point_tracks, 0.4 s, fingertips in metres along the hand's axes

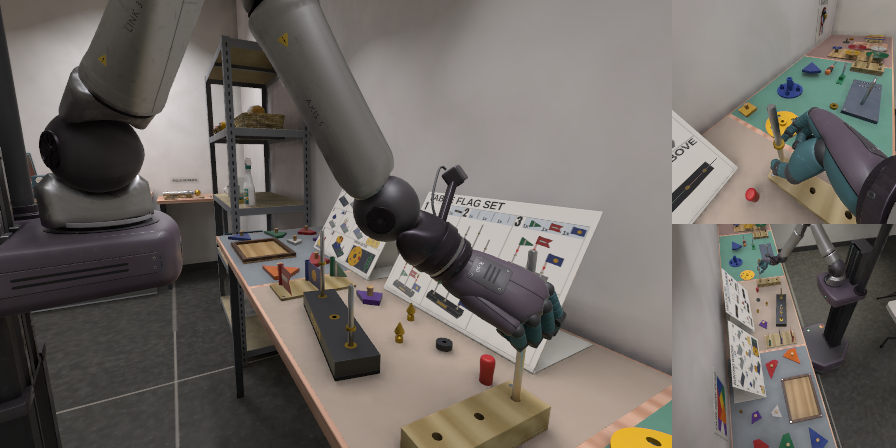R 241 126 420, 48 67 57, 67 14 -73, 18, tips 15 23 124, 16 70 125, 7 43 74, -10 40 66, -22 40 59. Base. Camera 353, 0 -98 -19
0: (506.2, 265.7, 0.352)
1: (507.4, 316.5, 0.434)
2: (540.1, 327.4, 0.406)
3 thumb: (0.015, 0.023, 0.124)
4 index: (0.016, 0.070, 0.125)
5 middle: (0.007, 0.043, 0.074)
6 ring: (-0.010, 0.040, 0.066)
7 little: (-0.022, 0.040, 0.059)
base: (0.000, 0.000, 0.000)

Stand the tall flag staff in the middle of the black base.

0: (507.2, 266.7, 0.352)
1: (511.6, 318.4, 0.431)
2: (537.3, 327.1, 0.409)
3 thumb: (0.015, 0.027, 0.124)
4 index: (0.016, 0.063, 0.125)
6 ring: (-0.010, 0.041, 0.066)
7 little: (-0.021, 0.040, 0.059)
